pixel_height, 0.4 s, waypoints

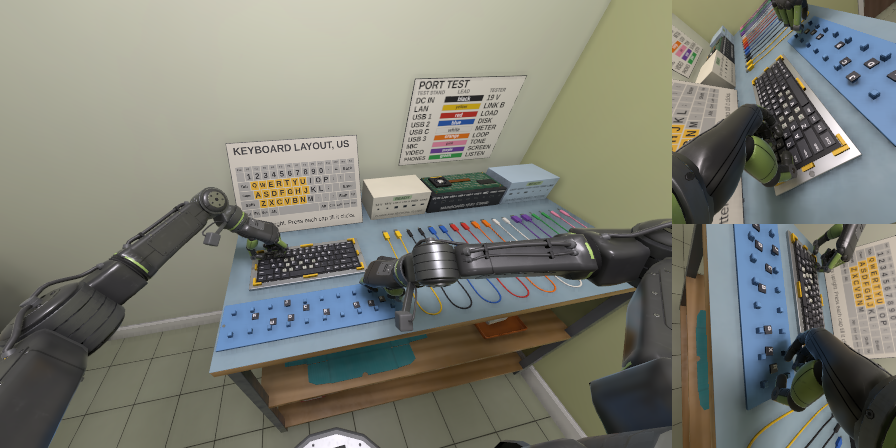R 119 495 319, 25 95 17, -84 13 52, 11, tips 17 28 107, 18 66 108, 7 43 74, -10 40 66, -21 40 59. L -193 496 439, 0 100 -1, -98 0 -18, 14, tips 17 -26 107, 17 -68 108, 7 -43 74, -10 -40 66, -21 -39 59. Base. Camera 516, 0 64 77, 100 0 0

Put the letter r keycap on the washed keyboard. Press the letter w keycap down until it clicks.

R381293019481446513501t500500500i500500501m500500499r500500500l500499501 L269257019500500500501t500500499i500499500m500500500r500501500l500500499 B500500500
